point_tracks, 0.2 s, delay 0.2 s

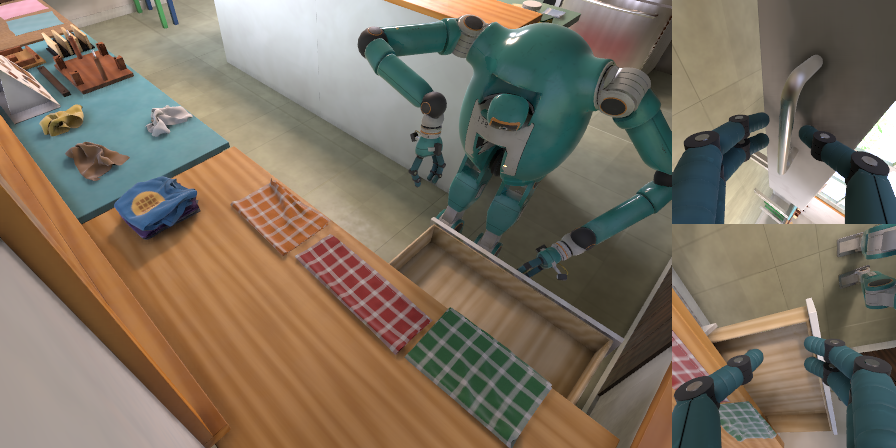R 278 -138 1246, 3 82 57, 86 -32 40, 40, tips 0 -29 146, 12 28 147, -12 28 147. L 576 168 1292, -84 52 16, -35 -31 -88, 29, tips 0 23 144, 12 -22 147, -12 -22 146. Base. Camera 1761, 0 -67 -74
0: (428.3, 142.6, 1.177)
1: (416.9, 181.3, 1.234)
2: (431.7, 176.1, 1.258)
3: (0.000, -0.029, 0.146)
4: (0.012, 0.028, 0.147)
5: (-0.012, 0.028, 0.147)
10: (548.0, 256.4, 1.273)
11: (513.9, 273.6, 1.271)
12: (513.3, 276.5, 1.314)
13: (0.000, 0.023, 0.144)
14: (0.012, -0.022, 0.147)
15: (-0.012, -0.022, 0.146)
base: (0.000, 0.000, 0.000)

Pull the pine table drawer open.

0: (428.3, 142.7, 1.177)
1: (416.9, 181.4, 1.234)
2: (431.7, 176.1, 1.258)
10: (547.9, 256.4, 1.273)
11: (513.9, 273.1, 1.264)
12: (513.1, 277.0, 1.319)
13: (0.000, 0.033, 0.146)
14: (0.012, -0.026, 0.147)
15: (-0.012, -0.026, 0.146)
